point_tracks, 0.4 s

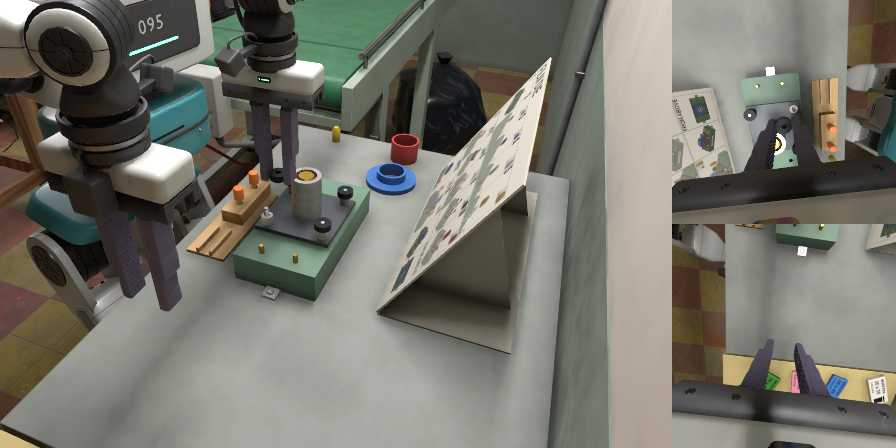R -191 67 548, -2 79 61, 92 25 -30, 35. L -85 -77 786, -1 79 61, -94 -22 26, 25. Base. Camera 577, 2 -79 -61
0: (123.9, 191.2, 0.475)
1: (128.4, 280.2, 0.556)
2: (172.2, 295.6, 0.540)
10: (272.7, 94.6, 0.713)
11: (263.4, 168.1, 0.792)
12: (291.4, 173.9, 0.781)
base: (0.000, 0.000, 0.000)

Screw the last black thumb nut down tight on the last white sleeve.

0: (123.8, 191.2, 0.475)
1: (128.4, 280.2, 0.556)
2: (172.1, 295.5, 0.540)
10: (259.7, 120.2, 0.741)
11: (258.4, 191.1, 0.815)
12: (271.4, 192.4, 0.813)
